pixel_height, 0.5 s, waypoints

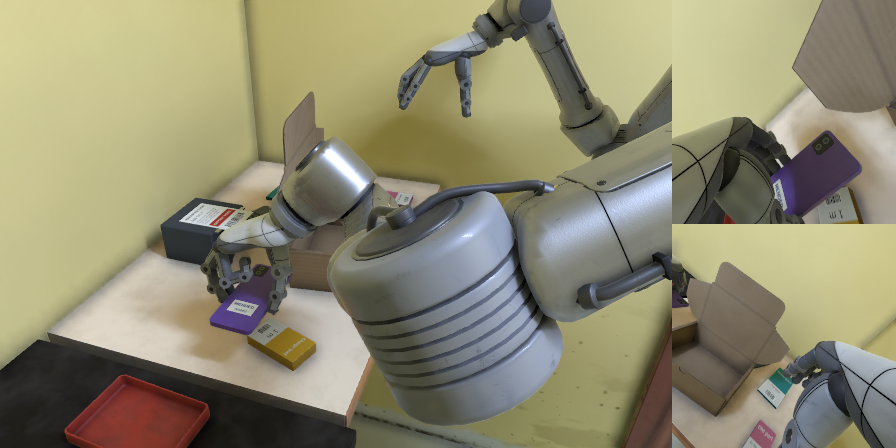R 189 303 984, -14 99 -3, -98 -13 14, 104, tips 9 -10 133, 25 112 135, 7 113 135, -11 113 131. L -128 451 587, -11 99 -11, 94 7 -33, 58, tips 12 -13 134, 26 -87 136, 7 -87 135, -11 -47 60. Base. Camera 544, -1 50 87, 100 1 0

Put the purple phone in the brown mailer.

R435106242 L317259119499494508486t500480497i499510499m500509498r500501500 B500500500
